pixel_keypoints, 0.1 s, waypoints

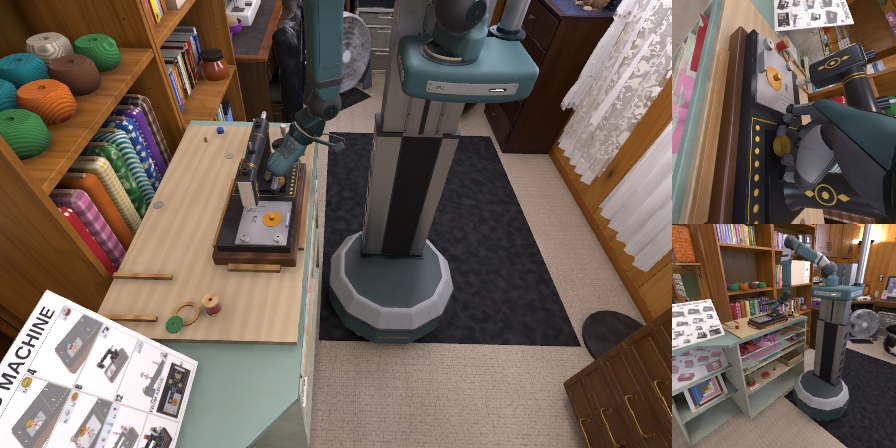R -150 -108 956, -29 44 85, -66 55 -51, 5, tips 5 32 107, 29 60 108, 6 45 70. Base. Camera 1606, 2 -66 -75

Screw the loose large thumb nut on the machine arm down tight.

R449394501444433498439439502t510507497i494493496m500500500 B500500500
